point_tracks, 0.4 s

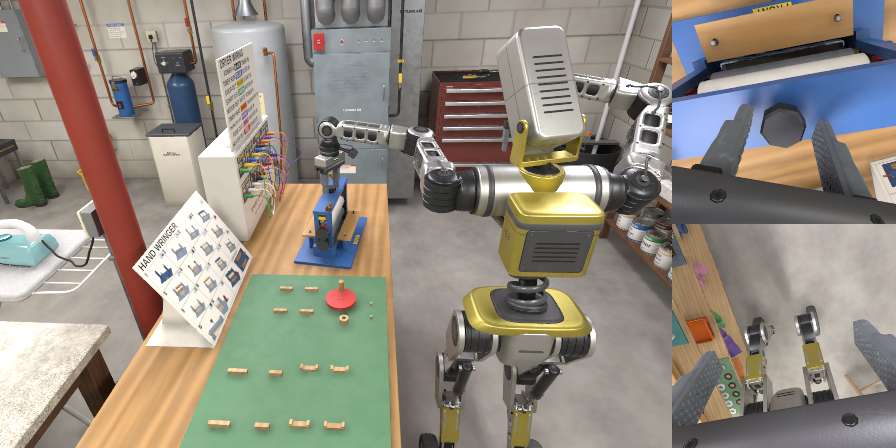R 594 -243 1306, 4 86 50, 100 1 -9, 110. L -18 -129 1434, 2 87 50, -59 42 -69, 50. Base. Camera 833, -4 -86 -50
0: (530.8, 108.0, 1.246)
1: (501.9, 146.2, 1.312)
2: (544.5, 146.0, 1.301)
10: (328.9, 152.8, 1.374)
11: (323.8, 189.3, 1.410)
12: (335.9, 182.2, 1.458)
base: (0.000, 0.000, 0.000)

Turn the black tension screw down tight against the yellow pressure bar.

0: (530.7, 108.1, 1.246)
1: (501.8, 146.3, 1.312)
2: (544.5, 146.0, 1.301)
10: (328.9, 152.9, 1.374)
11: (325.9, 188.2, 1.418)
12: (334.0, 183.4, 1.450)
